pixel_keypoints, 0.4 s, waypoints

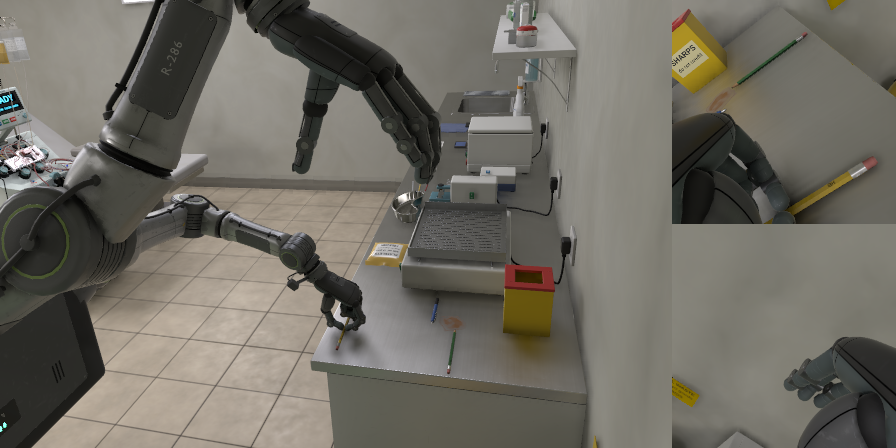R 28 -66 600, 7 92 40, 96 5 -28, 114, tips 18 -13 147, 25 124 148, 5 125 149, -15 125 145, -33 123 122. L 25 277 1467, 7 91 40, -97 -2 23, 0, tips 21 -45 128, 22 -65 130, 8 -54 74, -12 -51 67, -26 -50 61. Camera 1747, -7 -92 -40

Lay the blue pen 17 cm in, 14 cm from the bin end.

R518232500466405500587408500 L505597500504656501514657499t500508500i499492500m500501507r500502505l500501504
